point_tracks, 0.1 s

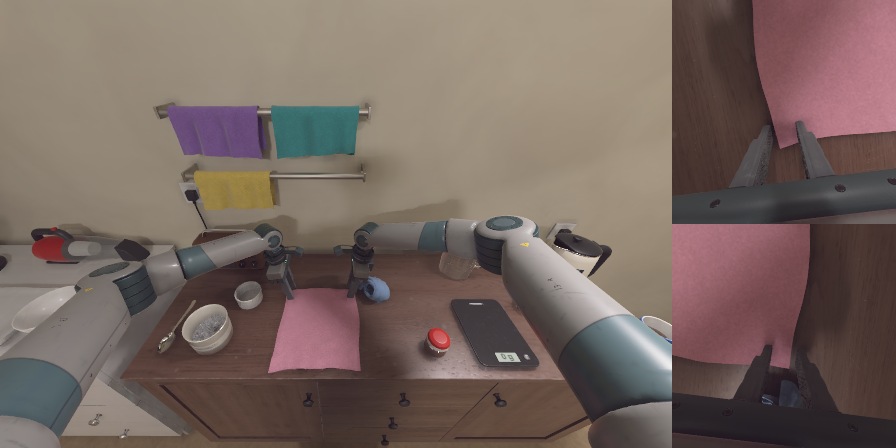R 54 245 833, -17 81 57, 0 -58 82, 35. L -165 249 828, 17 81 56, 0 57 -82, 35. Base. Head 0 35. Camera 804, 0 -82 -58
0: (356.9, 266.3, 0.765)
1: (349.9, 295.0, 0.811)
2: (349.1, 282.9, 0.856)
10: (280.5, 267.7, 0.760)
11: (289.1, 296.6, 0.805)
12: (291.6, 284.4, 0.850)
base: (0.000, 0.000, 0.000)
head: (0.000, 0.610)

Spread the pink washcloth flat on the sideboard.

0: (356.7, 266.9, 0.767)
1: (349.8, 295.1, 0.814)
2: (349.0, 283.7, 0.856)
10: (280.6, 269.1, 0.762)
11: (289.6, 297.2, 0.809)
12: (291.8, 285.6, 0.852)
head: (-0.002, 0.610)
